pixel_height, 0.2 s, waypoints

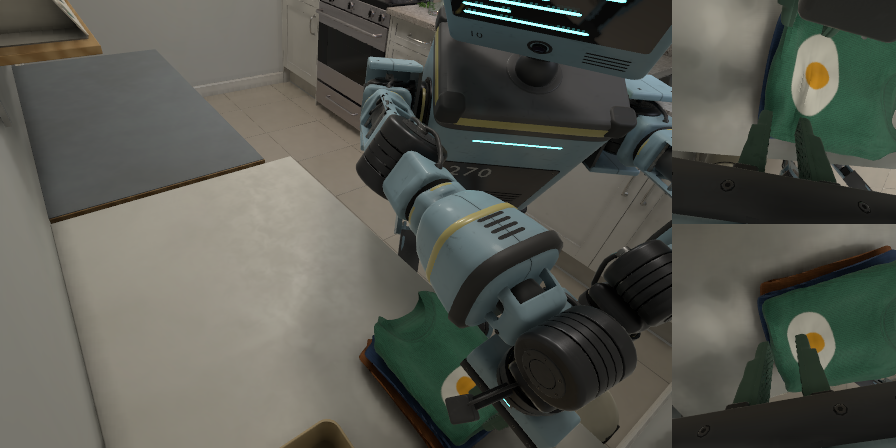R 221 503 239, -2 97 22, -56 -20 81, 24. L 300 503 294, -30 95 3, -56 -20 80, 24. Base. Camera 626, 4 65 76, 100 -6 0

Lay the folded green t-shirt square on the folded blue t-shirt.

R482398141494500495500 L528361141494500495500 B500500500
